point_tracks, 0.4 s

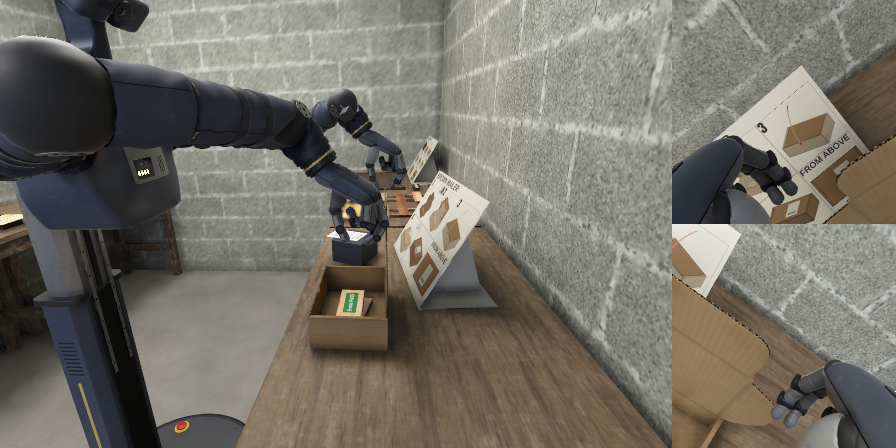R 37 22 626, 3 94 35, 99 2 -13, 25, tips 15 27 124, 23 67 125, 6 67 125, -10 40 66, -22 39 60. L 124 -103 905, 3 96 27, -99 0 12, 26, tips 15 -26 124, 24 -67 125, 6 -67 125, -10 -40 66, -21 -39 59. Base. Camera 475, -4 -95 -31
0: (355.6, 167.5, 0.584)
1: (343.4, 235.1, 0.629)
2: (369.1, 235.7, 0.623)
3: (0.015, 0.027, 0.124)
4: (0.023, 0.067, 0.125)
5: (0.006, 0.067, 0.125)
6: (-0.010, 0.040, 0.066)
7: (-0.022, 0.039, 0.060)
10: (384.3, 133.6, 0.872)
11: (374.8, 182.5, 0.907)
12: (393.0, 182.3, 0.902)
13: (0.015, -0.026, 0.124)
14: (0.024, -0.067, 0.125)
15: (0.006, -0.067, 0.125)
16: (-0.010, -0.040, 0.066)
17: (-0.021, -0.039, 0.059)
base: (0.000, 0.000, 0.000)

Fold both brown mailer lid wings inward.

0: (386.5, 176.5, 0.563)
1: (371.6, 245.5, 0.609)
2: (398.7, 246.1, 0.603)
3: (0.015, 0.026, 0.124)
6: (-0.010, 0.040, 0.067)
7: (-0.021, 0.039, 0.060)
10: (384.5, 149.6, 0.899)
11: (374.9, 196.4, 0.934)
12: (392.6, 196.5, 0.928)
13: (0.015, -0.027, 0.124)
14: (0.023, -0.067, 0.126)
16: (-0.009, -0.040, 0.066)
